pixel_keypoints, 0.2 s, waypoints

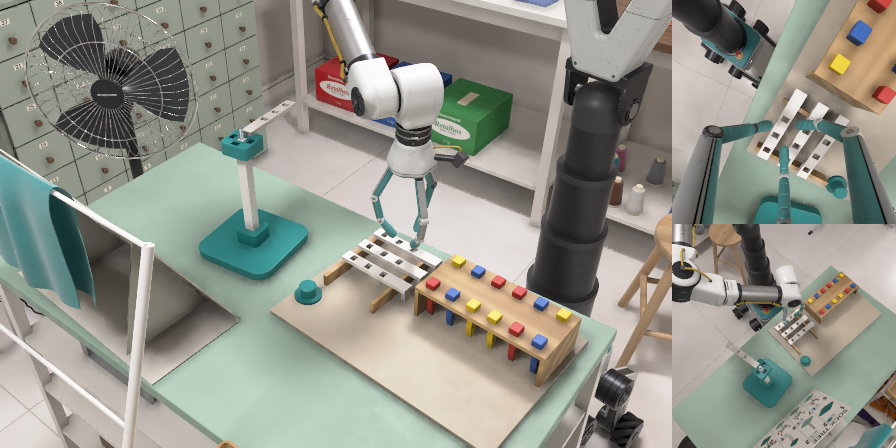R 132 17 1334, 2 79 61, -67 46 -58, 40, tips 0 -26 200, 23 14 200, -23 14 200. Base. Camera 907, -2 -79 -61

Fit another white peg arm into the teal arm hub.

R573437503580506503560529503t500500500i500500500m500500500
